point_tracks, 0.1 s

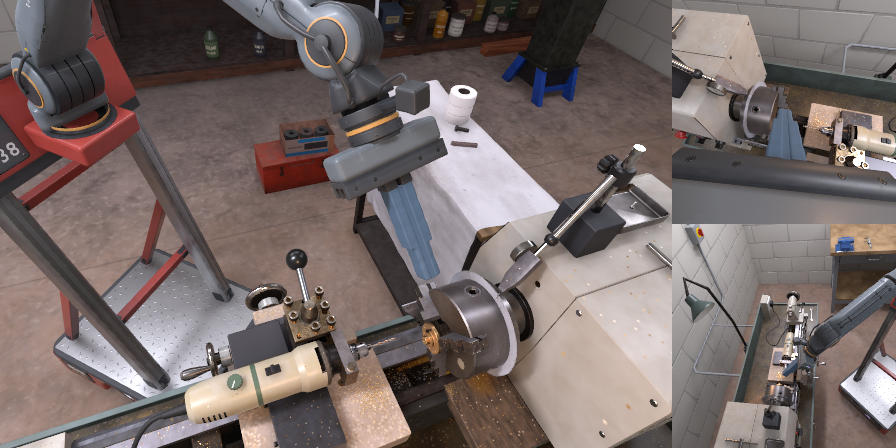R 109 52 511, 38 90 22, -87 42 -23, 0. Camera 778, 6 -68 -73
0: (390.4, 174.2, 0.485)
1: (431.5, 262.2, 0.514)
2: (417.9, 269.6, 0.509)

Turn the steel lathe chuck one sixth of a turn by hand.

0: (375.6, 134.3, 0.475)
1: (432.2, 219.2, 0.509)
2: (390.1, 240.9, 0.495)
